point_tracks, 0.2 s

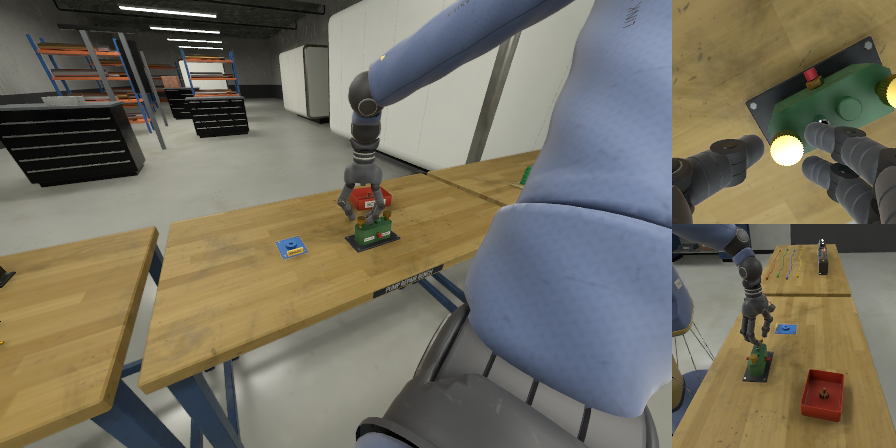R 79 -27 752, 1 85 53, 100 4 -8, 32, tips 0 -28 177, 15 26 178, -15 26 178. Camera 477, 0 -85 -52
0: (361.8, 179.1, 0.689)
1: (351.7, 214.3, 0.754)
2: (367.9, 214.9, 0.750)
3: (0.000, -0.028, 0.177)
4: (0.015, 0.026, 0.178)
5: (-0.015, 0.026, 0.178)

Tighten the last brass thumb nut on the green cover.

0: (362.0, 179.5, 0.688)
1: (352.4, 216.4, 0.744)
2: (367.1, 213.7, 0.759)
3: (0.000, -0.029, 0.177)
4: (0.015, 0.027, 0.178)
5: (-0.015, 0.027, 0.178)
